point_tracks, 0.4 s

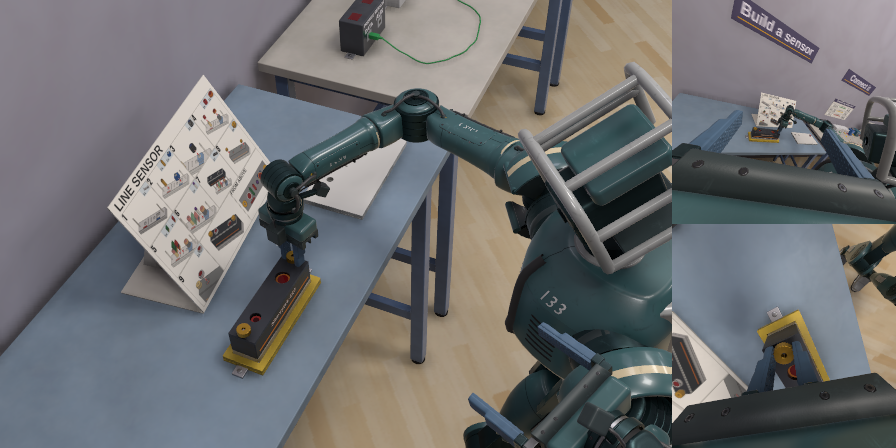R -86 63 1737, 6 68 73, 78 43 -46, 24. L 207 168 1009, -64 -47 60, 72 -64 27, 110. Base. Camera 1388, -6 -69 -72
0: (285.7, 213.1, 1.650)
1: (283.4, 249.9, 1.747)
2: (300.1, 259.7, 1.727)
10: (599.0, 432.0, 0.938)
11: (550.1, 330.3, 1.027)
12: (475.4, 406.9, 0.992)
base: (0.000, 0.000, 0.000)

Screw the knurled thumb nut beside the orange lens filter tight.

0: (285.7, 213.0, 1.650)
1: (280.7, 248.0, 1.751)
2: (302.8, 261.4, 1.723)
10: (599.2, 432.0, 0.937)
11: (550.3, 330.3, 1.027)
12: (475.5, 406.9, 0.992)
